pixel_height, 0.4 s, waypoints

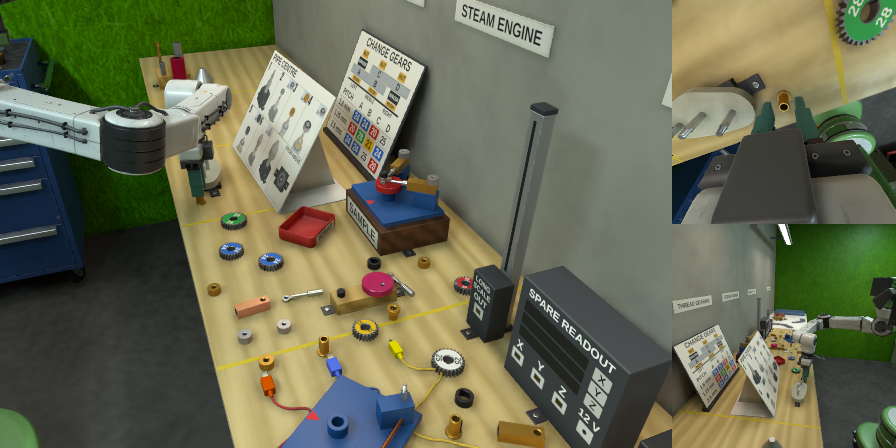R -334 639 1166, 0 100 0, 10 0 -99, 32. Base. Camera 683, 0 54 84, 100 0 0

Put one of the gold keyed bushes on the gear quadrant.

R199192027500500500500
